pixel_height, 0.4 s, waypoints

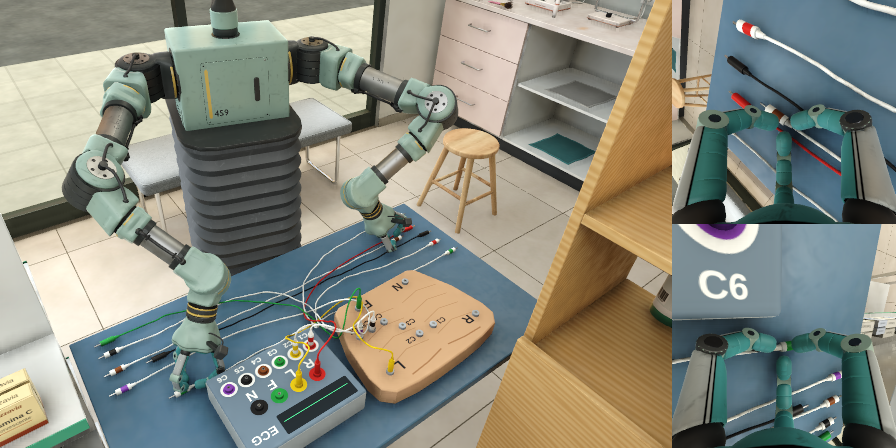R -268 915 631, -17 86 -48, -96 -26 -12, 20, tips 0 -18 133, 16 9 132, -16 9 133. L 195 915 1127, 47 84 27, 7 27 -96, 16, tips 0 17 131, 14 -8 131, -14 -8 131. Base. Camera 929, 2 61 79, 100 -4 0

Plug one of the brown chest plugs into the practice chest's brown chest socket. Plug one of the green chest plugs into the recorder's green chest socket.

R188390003500500500500t500500500i500500500m500501500 L392241003500500500499t500499501i500499502m500500502 B500500500
